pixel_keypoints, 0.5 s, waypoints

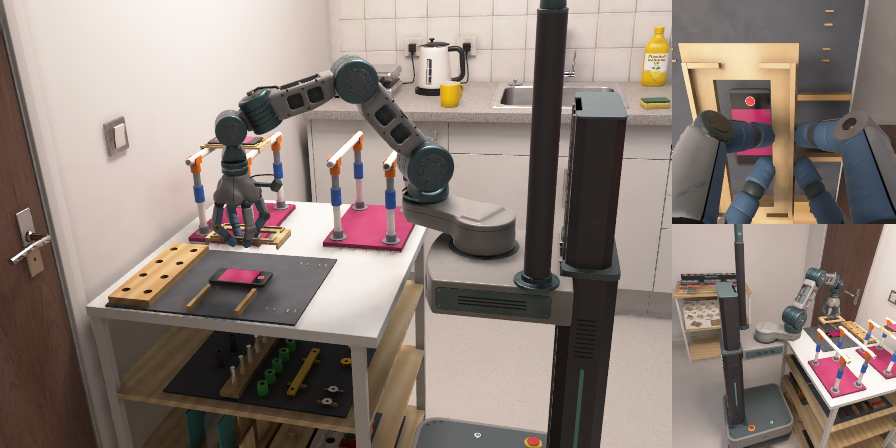R -217 32 1609, 5 92 38, -88 22 -43, 28, tips 0 -23 155, 24 0 156, 0 24 156, -23 0 156. Base. Camera 1578, -6 -92 -38

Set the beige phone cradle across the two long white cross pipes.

R451355545461425541449430546t500518491i472500483m500472483r529500483 B500500500
